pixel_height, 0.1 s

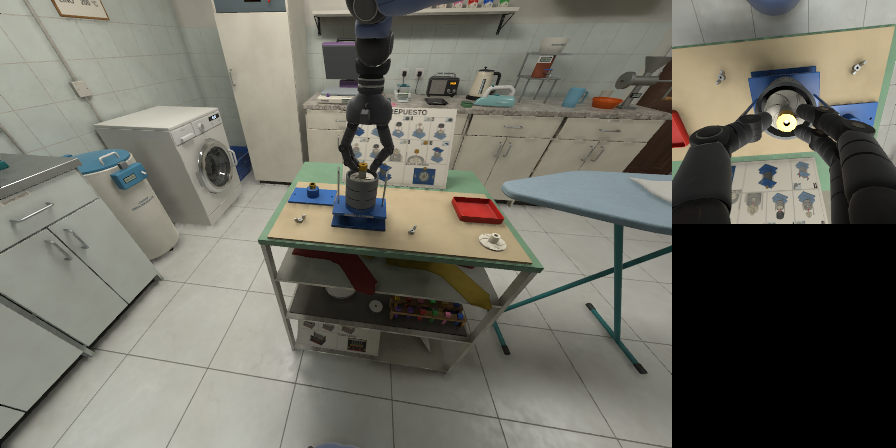R 79 267 596, 0 100 0, -96 0 29, 30, tips 0 -27 176, 15 25 178, -15 26 178. Base. Camera 465, 0 63 78, 100 0 0

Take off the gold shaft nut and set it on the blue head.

R363163198500550500501t500500500i500500500m500500500 B500500500
